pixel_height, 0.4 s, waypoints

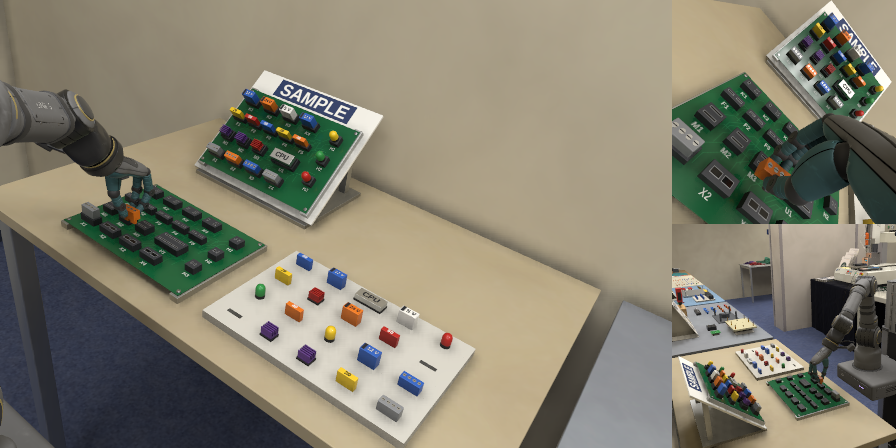R -271 525 824, 0 100 0, 60 0 80, 9, tips 13 28 105, 20 48 106, 6 50 105. Base. Camera 581, 7 52 85, 99 -14 0

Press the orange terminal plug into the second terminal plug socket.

R108211041500500500491t503519493i498489496m499491496 B500500500
